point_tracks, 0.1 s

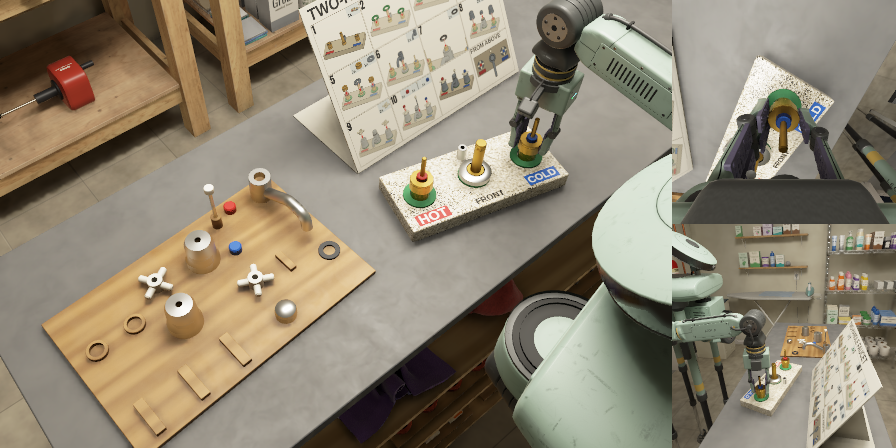R 333 -145 1181, 1 60 80, 80 48 -37, 37. Base. Camera 943, -1 -60 -80
0: (547.8, 83.7, 1.085)
1: (516.3, 130.1, 1.192)
2: (546.5, 144.6, 1.171)
base: (0.000, 0.000, 0.000)

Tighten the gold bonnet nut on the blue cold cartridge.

0: (547.8, 84.1, 1.084)
1: (523.0, 128.7, 1.193)
2: (539.8, 146.7, 1.168)
